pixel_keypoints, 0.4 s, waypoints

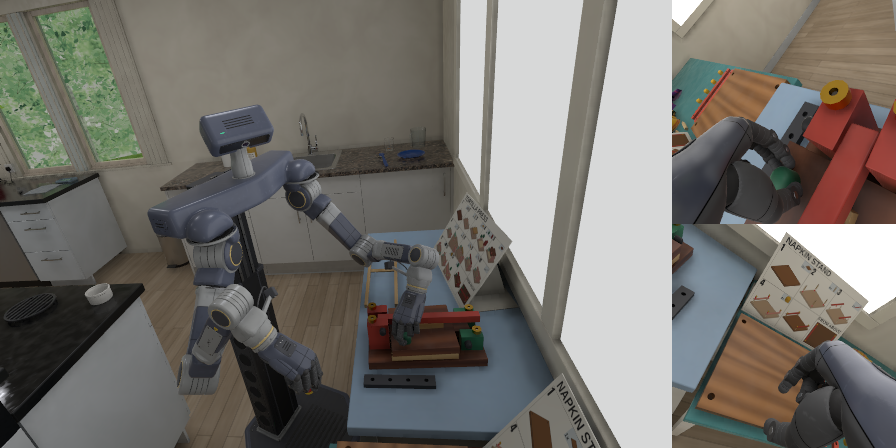R -68 343 801, 13 89 43, 94 3 -34, 18, tips 15 24 125, 16 69 125, 7 44 74, -10 40 66, -22 39 59. L 203 325 1102, 14 89 44, 58 -43 69, 17, tips 19 -35 123, 23 -65 124, 6 -69 125, -10 -41 61, -21 -40 55. Base. Camera 887, -13 -89 -43

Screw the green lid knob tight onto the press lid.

R458675499461736498474740500t500499500i500500500m500500500r500500500l500500500 L566615498574657496563669499t498503501i500496500m500499500r500500502l500500502 B500500500
